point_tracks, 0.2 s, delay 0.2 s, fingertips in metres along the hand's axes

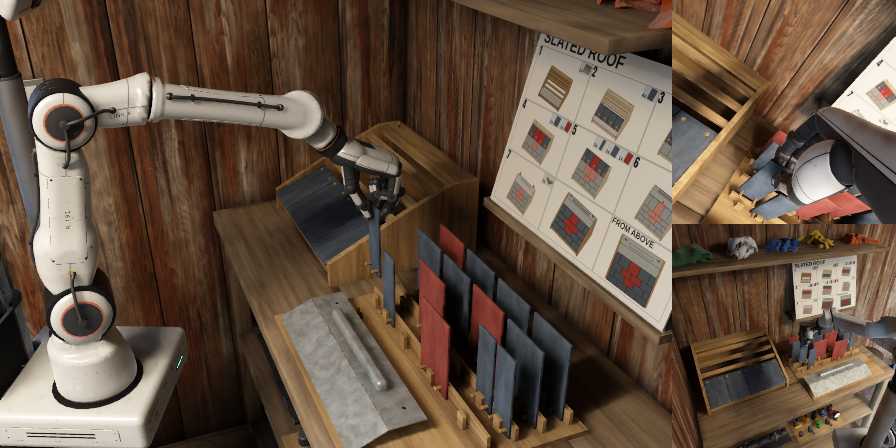R 80 -28 1520, 11 86 51, 93 -27 25, 0, tips 21 56 176, 34 77 178, 8 77 177, -14 58 84, -30 58 76. Base. Camera 928, -4 -89 -46
0: (368.2, 157.8, 1.459)
1: (368.9, 210.8, 1.517)
2: (377.7, 208.2, 1.522)
3 thumb: (0.021, 0.056, 0.176)
4 index: (0.034, 0.077, 0.178)
5 middle: (0.008, 0.077, 0.177)
6 ring: (-0.014, 0.058, 0.084)
7 little: (-0.030, 0.058, 0.076)
base: (0.000, 0.000, 0.000)

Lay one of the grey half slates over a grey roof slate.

0: (343.3, 124.7, 1.479)
1: (354.2, 171.8, 1.554)
2: (362.1, 167.3, 1.558)
3 thumb: (0.024, 0.080, 0.166)
4 index: (0.031, 0.064, 0.173)
5 middle: (0.007, 0.064, 0.171)
6 ring: (-0.014, 0.059, 0.080)
7 little: (-0.030, 0.059, 0.072)
